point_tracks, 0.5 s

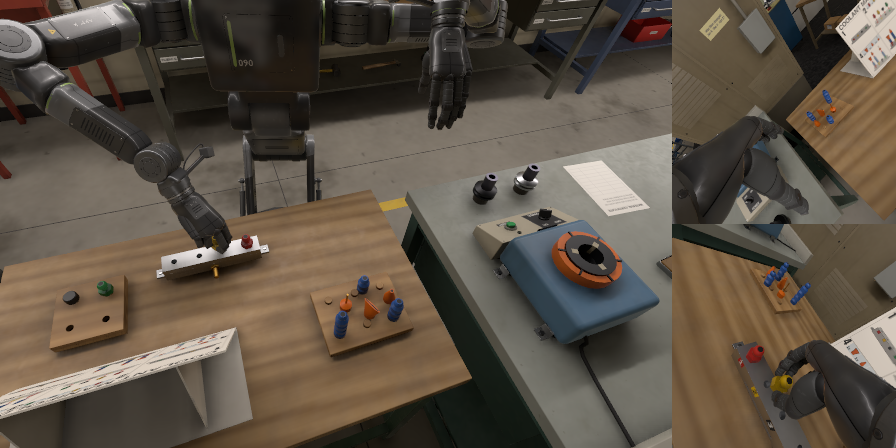R -282 41 866, -6 62 78, 78 52 -36, 20, tips 15 29 124, 24 63 125, 6 64 125, -10 43 56, -22 42 51. L 186 -240 739, -6 62 78, -7 -78 62, 96, tips 15 12 123, 21 -106 124, 4 -106 125, -13 -107 122, -28 -104 102. Base. Camera 1640, 6 -62 -78
0: (204.7, 206.9, 0.773)
1: (210.2, 235.8, 0.873)
2: (221.3, 244.9, 0.859)
3: (0.015, 0.029, 0.124)
4: (0.024, 0.063, 0.125)
5: (0.006, 0.064, 0.125)
6: (-0.010, 0.043, 0.056)
7: (-0.022, 0.042, 0.051)
10: (444.8, 44.3, 0.645)
11: (421.3, 87.9, 0.775)
12: (434.1, 121.6, 0.703)
13: (0.015, 0.012, 0.123)
14: (0.021, -0.106, 0.124)
15: (0.004, -0.106, 0.125)
16: (-0.013, -0.107, 0.122)
17: (-0.028, -0.104, 0.102)
base: (0.000, 0.000, 0.000)

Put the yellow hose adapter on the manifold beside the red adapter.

0: (208.4, 207.3, 0.781)
1: (215.4, 237.8, 0.879)
2: (222.8, 243.1, 0.870)
3: (0.017, 0.044, 0.119)
4: (0.023, 0.056, 0.123)
5: (0.006, 0.057, 0.123)
6: (-0.011, 0.043, 0.056)
7: (-0.021, 0.041, 0.052)
10: (445.0, 44.2, 0.645)
11: (421.5, 87.8, 0.774)
12: (434.3, 121.6, 0.703)
